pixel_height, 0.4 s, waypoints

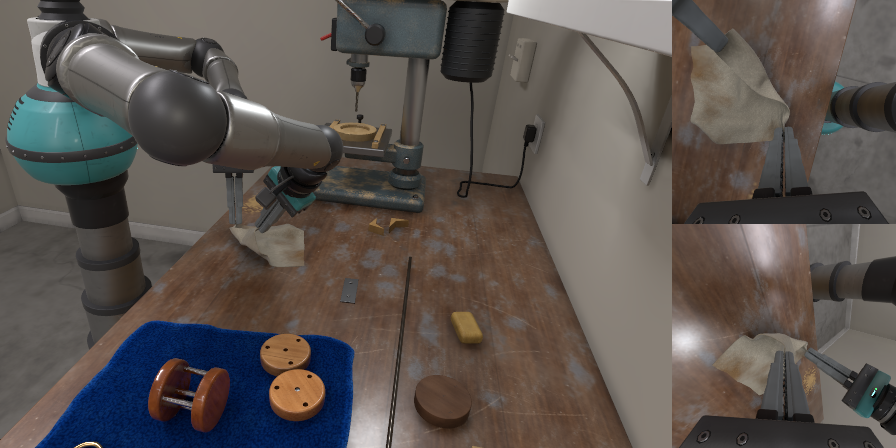R -119 392 743, -46 79 40, -65 -61 45, 2. L -194 435 849, 2 98 -22, -99 -1 -13, 2. Camera 466, 2 46 89, 100 -4 0

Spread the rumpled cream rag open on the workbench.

R256207118508468474499 L231194090498490500501
